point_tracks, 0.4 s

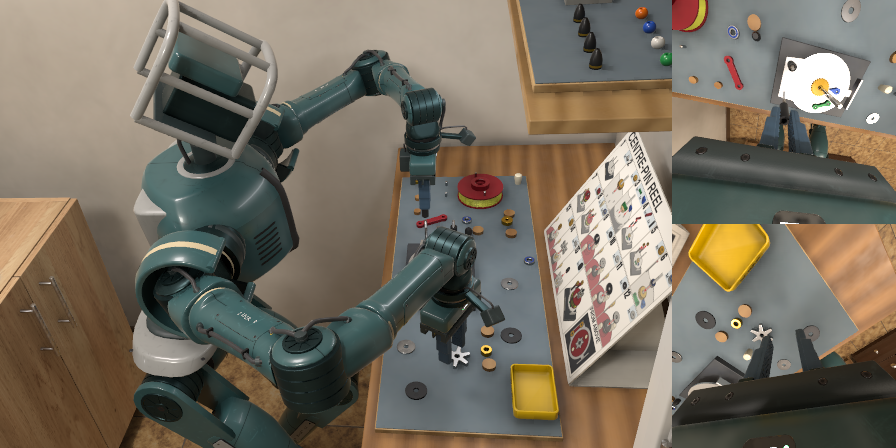R 191 204 1142, 11 79 60, -61 54 -58, 33. L 178 -48 1384, 10 79 60, -14 61 -78, 13. Base. Camera 976, -11 -79 -60
0: (450.0, 293.8, 1.070)
1: (459.0, 336.5, 1.158)
2: (442.6, 357.0, 1.127)
10: (422.3, 147.5, 1.312)
11: (423.6, 203.9, 1.371)
12: (424.3, 194.3, 1.397)
base: (0.000, 0.000, 0.000)

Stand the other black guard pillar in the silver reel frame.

0: (450.1, 293.9, 1.070)
1: (459.1, 336.6, 1.157)
2: (442.7, 357.1, 1.127)
10: (422.6, 152.2, 1.318)
11: (424.0, 207.4, 1.378)
12: (424.5, 199.3, 1.400)
